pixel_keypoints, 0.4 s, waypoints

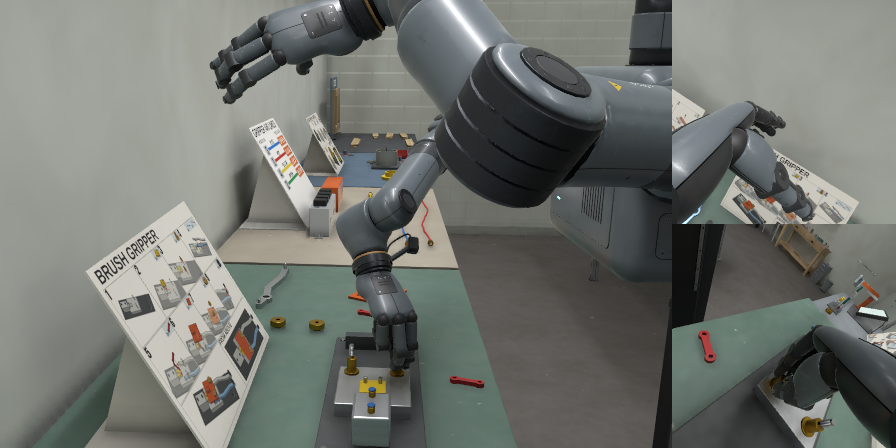R 98 211 1041, 4 98 21, 28 19 -94, 5, tips 16 36 123, 24 58 124, 6 59 124, -14 43 56. L -90 -195 831, -48 37 79, 80 -18 57, 96, tips 17 13 122, 29 -106 123, 6 -107 125, -18 -107 121. Base. Camera 505, 0 -97 -23

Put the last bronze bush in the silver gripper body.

R559589500557692502564703498t500499500i500501500m500501500r500500500 B500500500
